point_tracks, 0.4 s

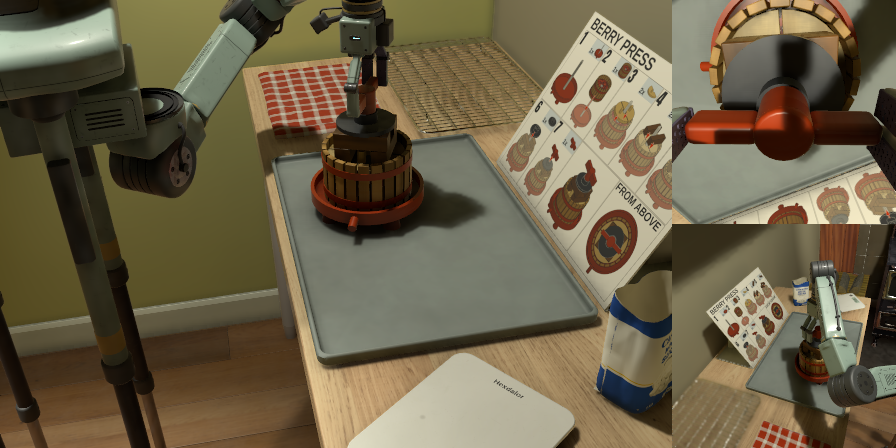R 48 -210 1306, 4 83 55, 31 -54 79, 116. Base. Camera 772, -4 -83 -56
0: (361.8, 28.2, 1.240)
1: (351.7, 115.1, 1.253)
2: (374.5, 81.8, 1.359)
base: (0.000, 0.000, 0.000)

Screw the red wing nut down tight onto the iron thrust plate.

0: (361.9, 31.2, 1.242)
1: (348.5, 115.5, 1.263)
2: (377.7, 86.6, 1.354)
